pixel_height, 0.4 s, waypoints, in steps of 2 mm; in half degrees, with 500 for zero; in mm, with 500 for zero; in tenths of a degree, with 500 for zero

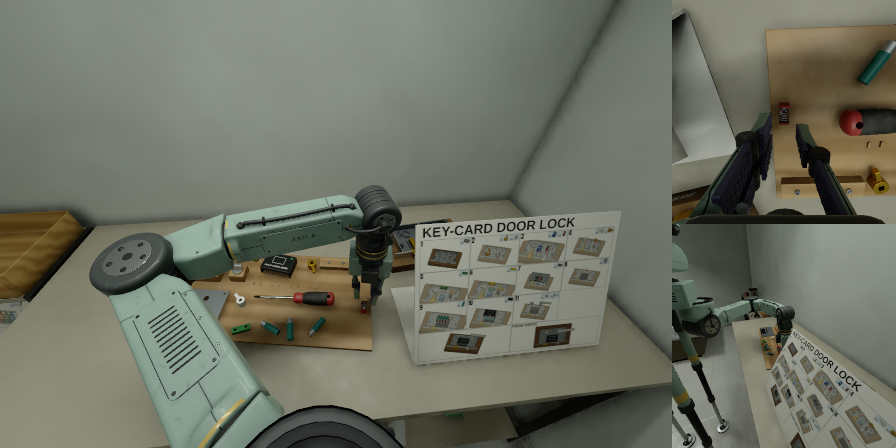R 69 526 350, 0 100 1, -99 0 10, 26. Base. Camera 1349, 0 66 75, 100 0 0

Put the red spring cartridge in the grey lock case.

R363299397499501500500 B500500500
